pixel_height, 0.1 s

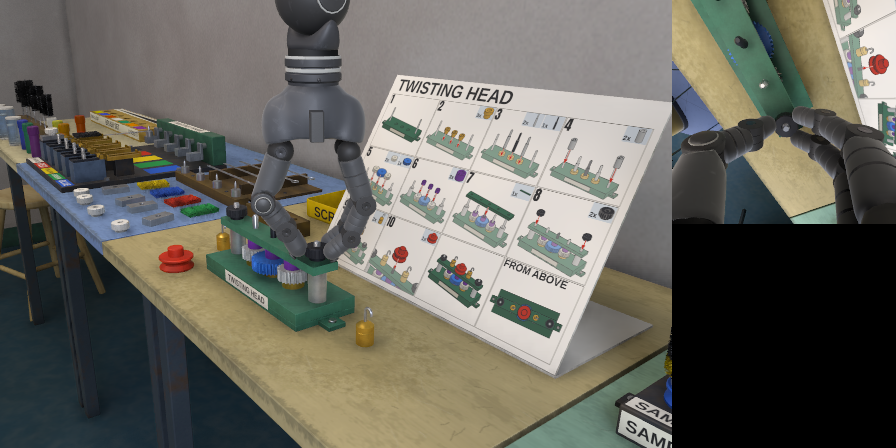R -23 236 660, 0 100 -1, 99 0 11, 17, tips 0 -21 175, 15 18 176, -15 19 177. Base. Camera 334, 0 31 95, 100 0 0

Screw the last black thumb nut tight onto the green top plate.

R314238098500541500485t500524489i500484494m500484494 B500500500
